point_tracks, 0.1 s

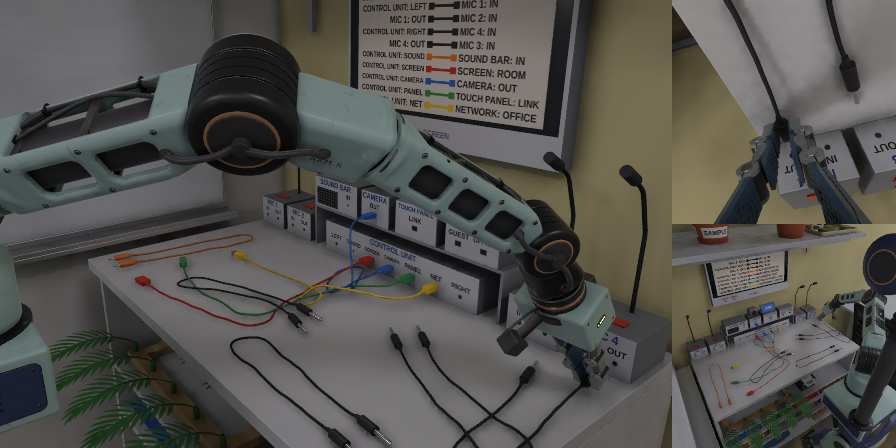R 348 204 812, 45 67 59, -62 -24 74, 13. Base. Camera 1309, 0 -95 -32
0: (568.5, 320.9, 0.741)
1: (598.5, 375.8, 0.800)
2: (576.3, 365.7, 0.824)
base: (0.000, 0.000, 0.000)

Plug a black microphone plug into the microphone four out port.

0: (571.5, 320.3, 0.742)
1: (596.8, 373.2, 0.806)
2: (583.0, 366.9, 0.821)
